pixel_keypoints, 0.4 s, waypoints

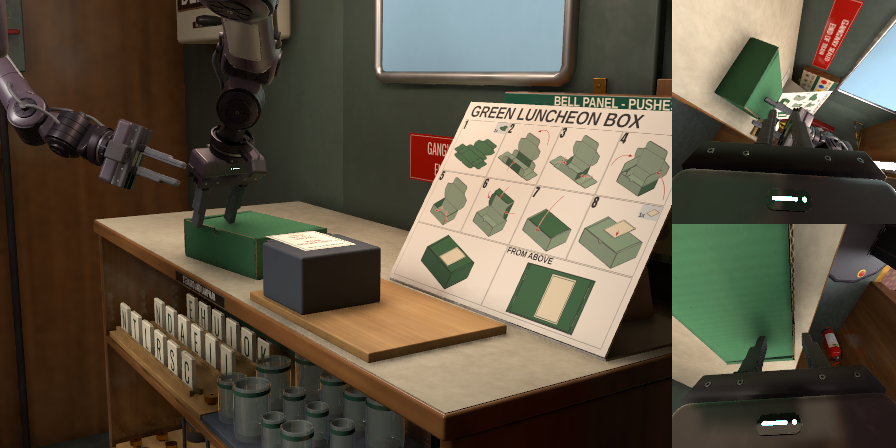R -199 -12 1357, -27 83 50, -78 12 -62, 50. L -276 -88 1420, 93 33 -18, 34 -94 0, 20. Base. Camera 1161, 0 -98 -18

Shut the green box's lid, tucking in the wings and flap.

R392365484393460484360466486 L279389501 B500500500
